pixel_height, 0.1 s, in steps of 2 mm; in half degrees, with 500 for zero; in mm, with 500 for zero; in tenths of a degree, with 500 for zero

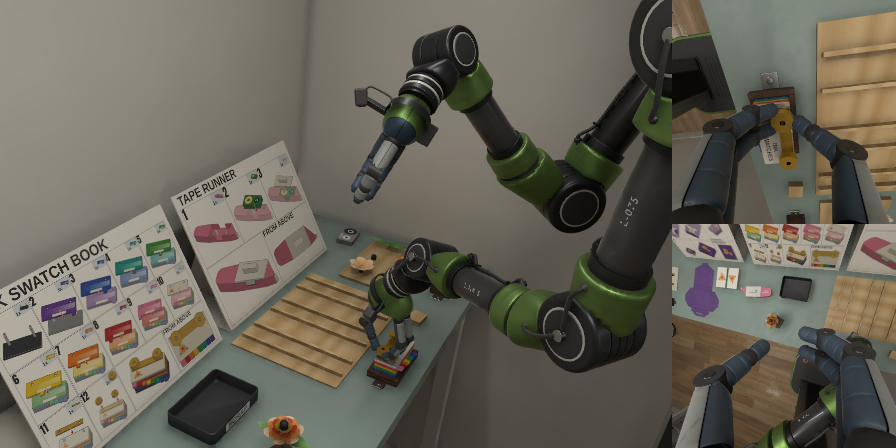R 79 405 900, -42 90 -13, 16 22 96, 31, tips 0 -24 145, 12 24 147, -12 23 147. L 165 796 1038, 0 100 -1, -77 1 64, 14, tips 0 17 145, 12 -15 146, -12 -15 146. Base. Camera 1675, 4 46 89, 100 -9 0

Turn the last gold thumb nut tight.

R363189635500500500501t500500500i500500500m500499500 L382347440501519500498t500500500m500500500 B500500500
